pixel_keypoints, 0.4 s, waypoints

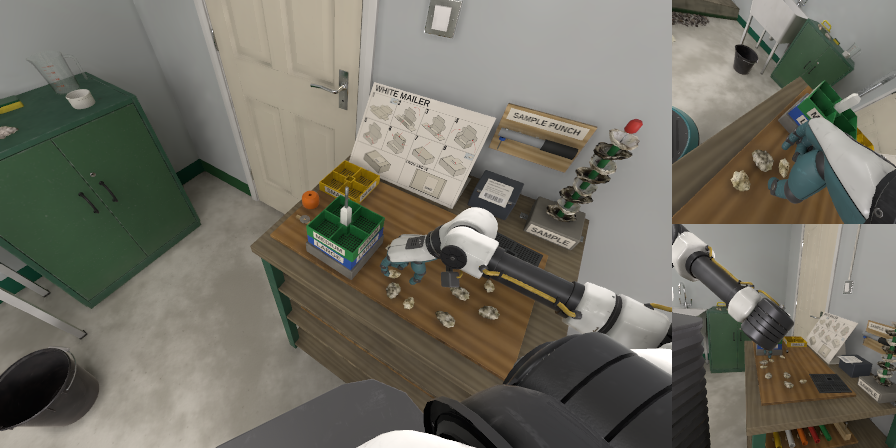R 152 124 716, 2 66 75, -93 -27 26, 30, tips 15 16 124, 15 78 125, 6 44 75, -10 40 66, -22 39 60. Base. Head -24 49. Camera 694, 0 -65 -76

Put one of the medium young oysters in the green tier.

R563552545567603533546585544t500500500i500499500m500500500r500500500l500500500 B500500500
